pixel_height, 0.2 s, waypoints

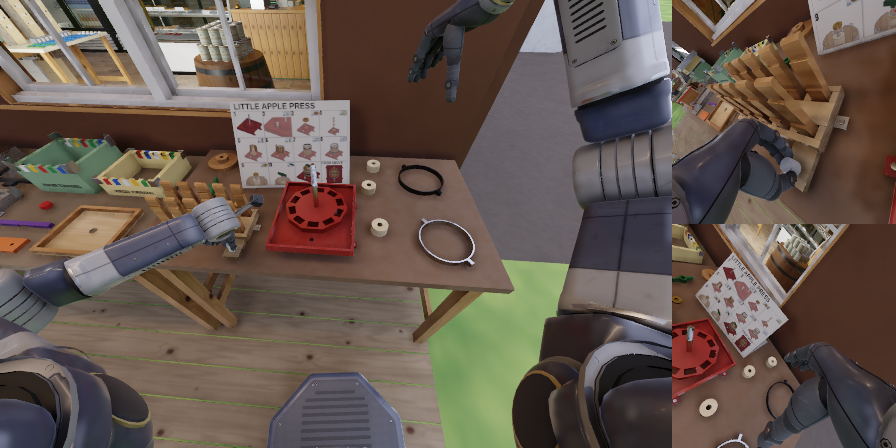R 186 157 494, 0 100 0, -37 0 93, 96, tips 15 -12 123, 21 106 124, 4 106 125, -13 107 122, -28 104 102. L -309 534 379, -1 100 0, 74 1 -67, 15, tips 15 -32 124, 24 -63 125, 6 -61 125, -9 -40 61, -21 -40 55. Base. Camera 582, 0 76 65, 100 0 0

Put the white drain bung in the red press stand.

R430084425 L227239069500501500486t501488496i499506498m500506498r500500497l500500498
